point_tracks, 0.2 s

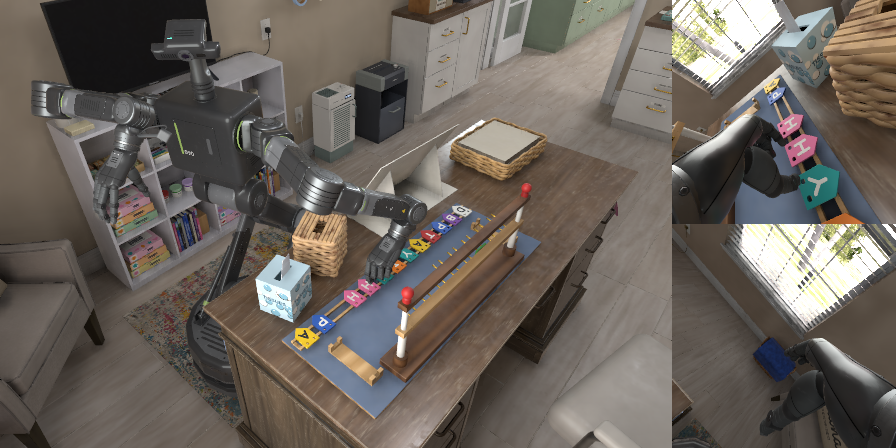R -505 -45 1179, 1 78 62, -43 57 -70, 96, tips 15 -12 123, 21 106 124, 4 106 125, -13 107 122, -28 104 102. L 122 149 1412, -1 77 64, 69 -46 56, 31, tips 15 -15 125, 15 -78 125, 6 -43 74, -10 -40 66, -22 -40 59. Base. Camera 1838, -1 -78 -62
0: (114.0, 162.3, 1.104)
1: (145.2, 192.1, 1.219)
2: (110.4, 217.8, 1.138)
3: (0.015, -0.012, 0.123)
4: (0.021, 0.106, 0.124)
5: (0.004, 0.106, 0.125)
6: (-0.013, 0.107, 0.122)
7: (-0.028, 0.104, 0.102)
10: (379.5, 243.6, 1.336)
11: (382.2, 269.5, 1.426)
12: (371.0, 278.4, 1.398)
13: (0.015, -0.015, 0.125)
14: (0.015, -0.078, 0.125)
15: (0.006, -0.043, 0.074)
16: (-0.010, -0.040, 0.066)
17: (-0.022, -0.040, 0.059)
base: (0.000, 0.000, 0.000)

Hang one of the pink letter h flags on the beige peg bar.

0: (114.1, 162.2, 1.104)
1: (145.3, 192.1, 1.219)
2: (110.5, 217.7, 1.138)
10: (374.2, 248.1, 1.332)
11: (374.3, 272.0, 1.429)
12: (363.1, 280.9, 1.400)
15: (0.006, -0.043, 0.075)
17: (-0.021, -0.040, 0.059)
